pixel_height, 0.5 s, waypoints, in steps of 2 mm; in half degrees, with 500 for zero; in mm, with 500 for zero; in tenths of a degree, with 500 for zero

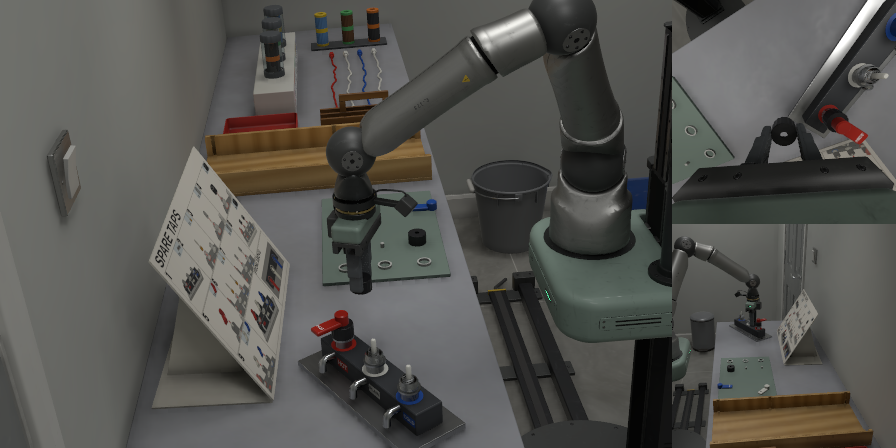R -21 785 1309, 0 100 0, -33 0 -94, 35. Base. Camera 1710, -4 46 89, 100 8 0

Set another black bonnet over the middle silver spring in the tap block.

R368308471500473500490 B500500500
